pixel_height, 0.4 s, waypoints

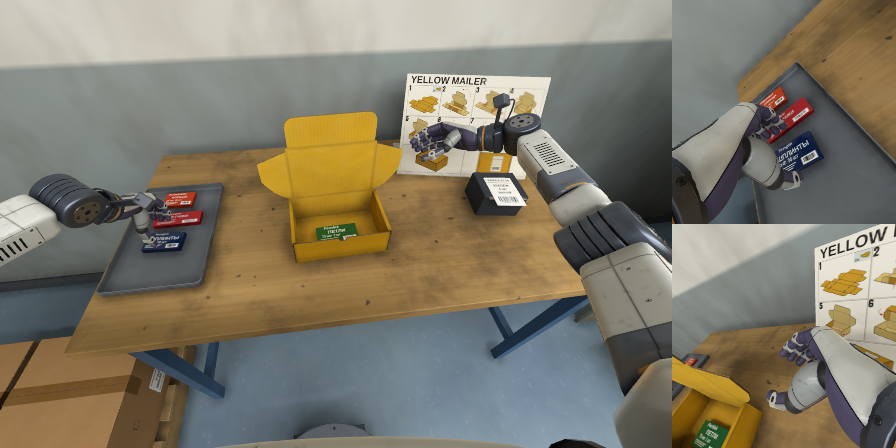R 225 409 624, -85 50 -14, -17 0 99, 54, tips 15 12 124, 21 81 126, 4 82 125, -12 82 122, -27 84 109. L -436 509 432, 1 100 0, 8 0 -100, 66, tips 15 -6 125, 21 -87 125, 4 -87 125, -13 -89 121, -27 -88 110. Base. Head -2 49. Camera 580, 0 75 66, 100 0 0

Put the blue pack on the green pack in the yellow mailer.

R419148170499500501501t500500500i500500501m500500500r500500500l500500500 L154228069500498500501t500500500i501500500m500500500r500500500l500498500 B500500500
